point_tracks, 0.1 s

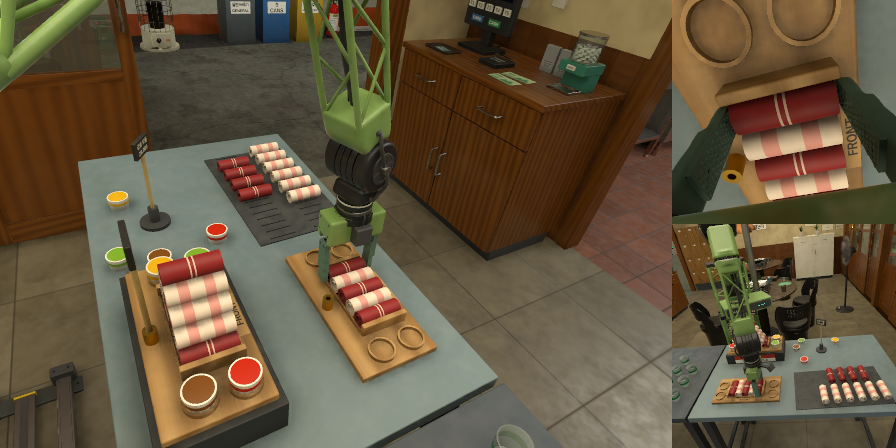R 18 86 827, -9 80 60, 88 -22 43, 86. Base. Camera 595, 9 -80 -60
0: (351.2, 217.9, 0.755)
1: (319.9, 274.8, 0.804)
2: (367.2, 260.3, 0.850)
base: (0.000, 0.000, 0.000)

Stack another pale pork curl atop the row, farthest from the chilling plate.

0: (351.7, 212.7, 0.749)
1: (320.2, 270.4, 0.798)
2: (367.7, 255.9, 0.843)
